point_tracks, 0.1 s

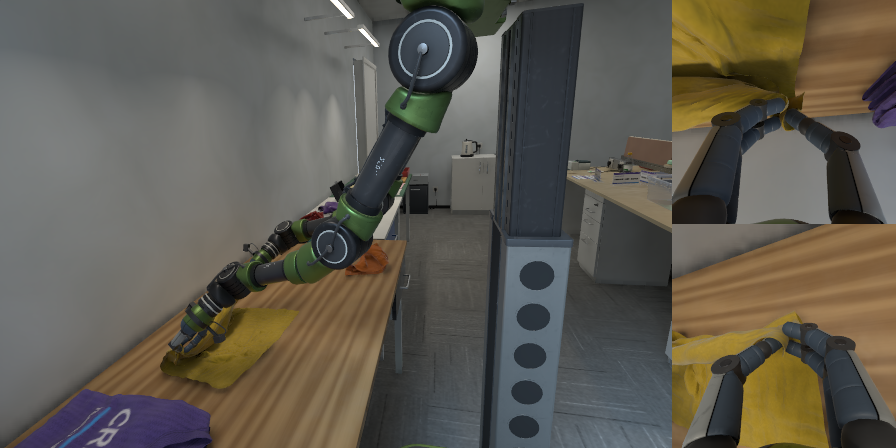R -320 213 1278, -59 78 21, 27 -6 96, 0, tips 0 -7 143, 12 7 145, -12 7 145. L -404 322 982, -53 74 40, -44 16 -88, 1, tips 0 10 143, 12 -8 145, -12 -10 144. Base. Camera 1411, -6 -96 -27
0: (261.0, 258.8, 1.253)
1: (240.1, 285.9, 1.269)
2: (243.1, 284.7, 1.288)
3: (0.000, -0.007, 0.143)
4: (0.012, 0.007, 0.145)
5: (-0.012, 0.007, 0.145)
10: (199.1, 316.1, 0.933)
11: (178.2, 347.3, 0.973)
12: (184.7, 343.6, 0.991)
13: (0.000, 0.010, 0.143)
14: (0.012, -0.008, 0.145)
15: (-0.012, -0.010, 0.144)
base: (0.000, 0.000, 0.000)

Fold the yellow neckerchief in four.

0: (261.1, 258.6, 1.252)
1: (237.1, 287.1, 1.249)
2: (246.1, 283.3, 1.307)
3: (0.000, -0.030, 0.145)
4: (0.012, 0.029, 0.146)
5: (-0.012, 0.029, 0.146)
10: (199.4, 315.8, 0.933)
11: (172.0, 350.2, 0.955)
12: (190.5, 339.9, 1.008)
13: (0.000, 0.030, 0.145)
14: (0.012, -0.030, 0.146)
15: (-0.012, -0.029, 0.146)
